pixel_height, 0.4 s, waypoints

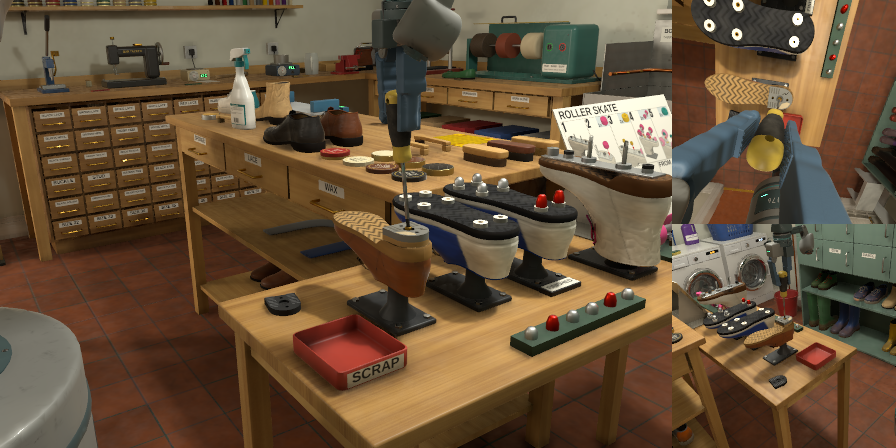R 94 126 842, 1 100 1, 41 0 -91, 31. Camera 447, -1 31 95, 100 3 0

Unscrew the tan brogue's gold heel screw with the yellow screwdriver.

R400109337500536501492
